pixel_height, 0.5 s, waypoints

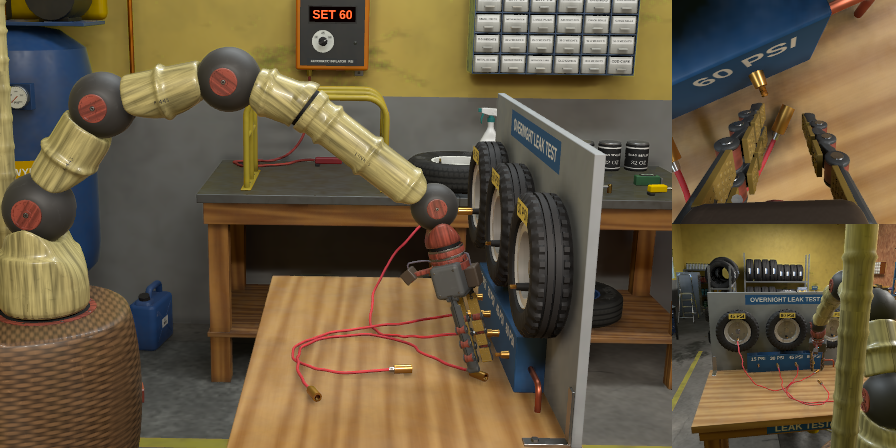R 254 614 1522, 29 95 -11, -37 1 -93, 38. Camera 657, 0 24 97, 100 -1 0

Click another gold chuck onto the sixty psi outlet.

R474364026499501499462
